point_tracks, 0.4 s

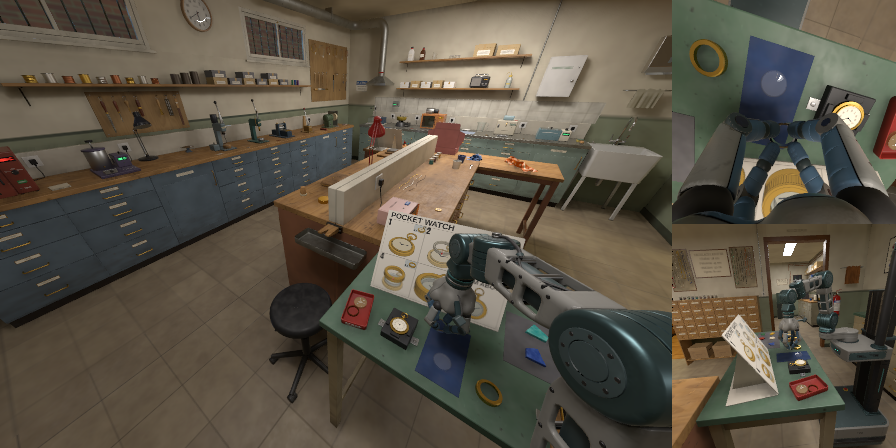R 299 277 634, 0 85 53, -43 -48 77, 22, tips 0 -21 156, 20 0 156, 0 20 156, -21 0 155. Base. Camera 658, 0 -85 -52
0: (452.4, 291.7, 0.571)
1: (446.7, 327.0, 0.618)
2: (435.0, 315.0, 0.650)
3: (0.000, -0.021, 0.156)
4: (0.020, 0.000, 0.156)
5: (0.000, 0.020, 0.156)
6: (-0.021, 0.000, 0.155)
base: (0.000, 0.000, 0.000)

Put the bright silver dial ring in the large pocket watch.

0: (415.3, 286.1, 0.591)
1: (410.7, 318.8, 0.643)
2: (404.4, 311.4, 0.664)
3: (0.000, -0.014, 0.153)
4: (0.009, 0.000, 0.150)
5: (0.000, 0.008, 0.150)
6: (-0.010, 0.000, 0.150)
